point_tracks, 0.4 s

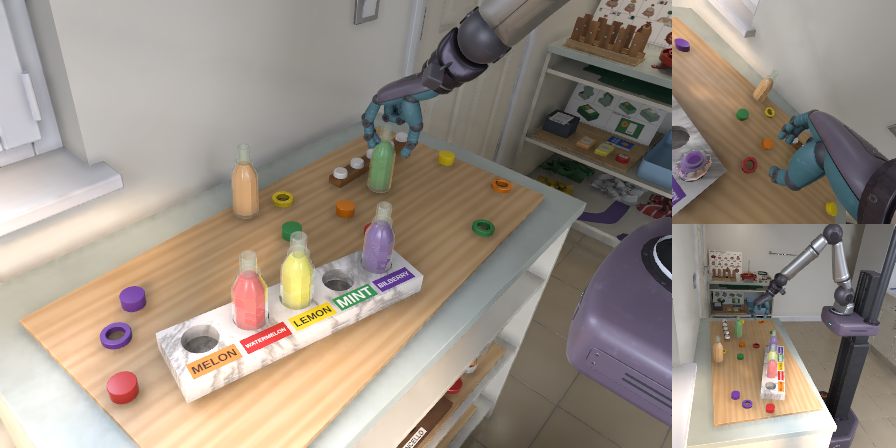R 91 -135 909, -7 80 60, -84 -37 40, 44, tips 15 17 124, 24 76 126, 7 76 125, -10 40 66, -21 38 58. Base. Camera 1491, 7 -80 -60
0: (399.1, 75.4, 0.837)
1: (405.8, 149.6, 0.897)
2: (372.6, 137.7, 0.922)
3: (0.015, 0.017, 0.124)
4: (0.024, 0.076, 0.126)
5: (0.007, 0.076, 0.125)
6: (-0.010, 0.040, 0.066)
7: (-0.021, 0.038, 0.058)
base: (0.000, 0.000, 0.000)

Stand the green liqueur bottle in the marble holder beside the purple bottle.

0: (399.2, 50.0, 0.929)
1: (404.2, 119.4, 0.986)
2: (376.5, 107.9, 1.017)
4: (0.024, 0.077, 0.125)
5: (0.007, 0.077, 0.125)
7: (-0.021, 0.039, 0.059)
